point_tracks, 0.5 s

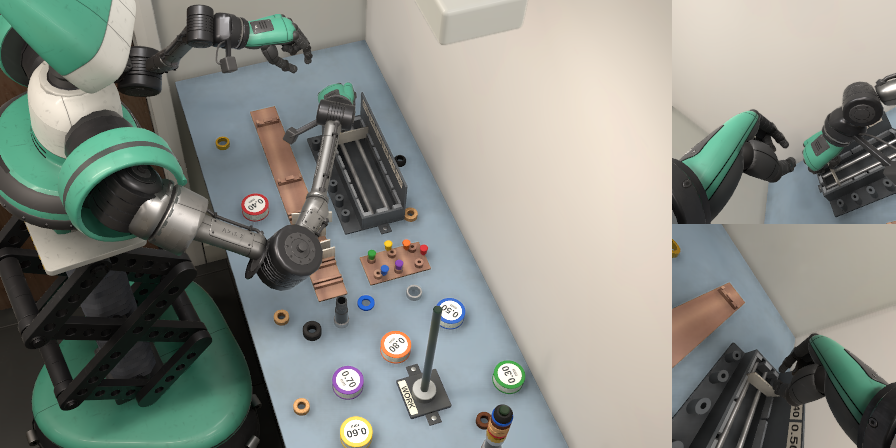R 12 -224 1957, 31 34 89, -32 -84 43, 4, tips 16 33 124, 16 61 126, 7 43 74, -10 40 66, -21 39 60. L -72 -318 1797, 43 43 79, -85 49 20, 7, tips 15 -31 125, 15 -63 126, 6 -43 74, -10 -40 66, -21 -39 60. Base. Camera 1540, 0 -60 -80
0: (322.9, 93.1, 1.851)
1: (342.6, 123.5, 1.952)
2: (338.8, 114.5, 1.963)
3: (0.016, 0.033, 0.124)
4: (0.016, 0.061, 0.126)
5: (0.007, 0.043, 0.074)
6: (-0.010, 0.040, 0.066)
7: (-0.021, 0.039, 0.060)
10: (268.5, 25.2, 1.702)
11: (292.6, 65.6, 1.799)
12: (304.2, 58.3, 1.794)
13: (0.015, -0.031, 0.125)
14: (0.015, -0.063, 0.126)
15: (0.006, -0.043, 0.074)
16: (-0.010, -0.040, 0.066)
17: (-0.021, -0.039, 0.060)
base: (0.000, 0.000, 0.000)

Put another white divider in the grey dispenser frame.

0: (322.7, 92.3, 1.850)
1: (342.7, 122.6, 1.951)
2: (339.0, 113.7, 1.962)
5: (0.007, 0.044, 0.073)
7: (-0.022, 0.039, 0.059)
10: (268.5, 25.1, 1.702)
11: (292.6, 65.4, 1.799)
12: (304.2, 58.2, 1.794)
14: (0.015, -0.063, 0.125)
